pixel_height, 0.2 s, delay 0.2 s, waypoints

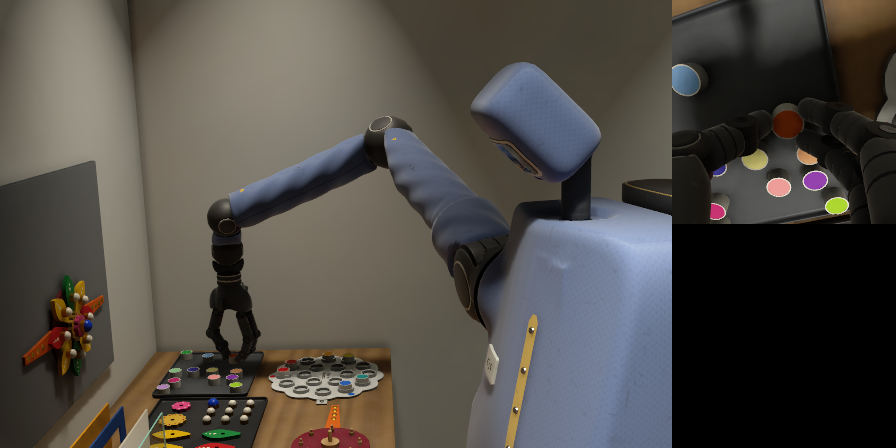R -282 656 1817, -1 100 1, 92 1 -39, 20, tips 0 -21 177, 15 21 178, -15 22 178. Base. Camera 707, -1 18 98, 100 4 0

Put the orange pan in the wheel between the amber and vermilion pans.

R258341071500524500485t500506498i500494498m500496499 B500500500
